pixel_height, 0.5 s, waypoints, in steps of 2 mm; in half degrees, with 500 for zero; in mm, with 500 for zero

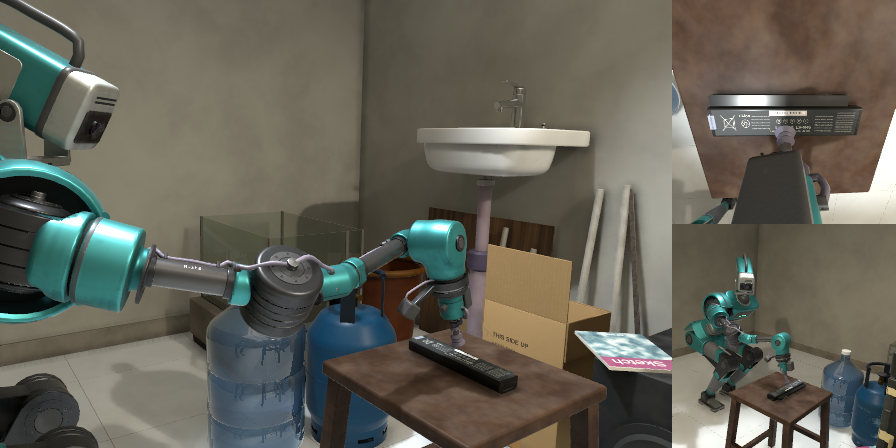R 212 329 880, 23 96 15, 74 -7 -67, 40. Camera 836, 0 15 99, 100 -2 0

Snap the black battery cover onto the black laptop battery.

R439316279510501473500
